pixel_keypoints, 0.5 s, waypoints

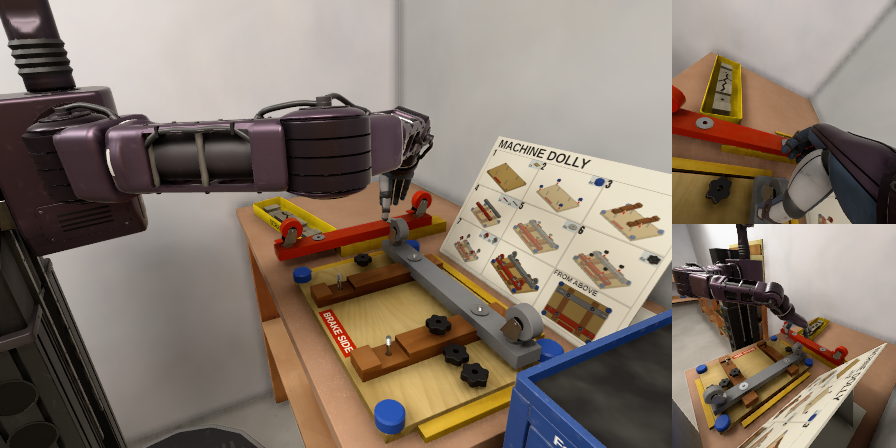R 99 -33 782, -6 90 43, 10 -42 90, 62, tips 13 2 104, 18 77 105, 3 77 105, -10 77 102, -23 78 91. Base. Camera 435, -7 -91 -41

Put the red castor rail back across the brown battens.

R524380619531469609511452597t500500500m500500500r500500499l500500500 B500500500
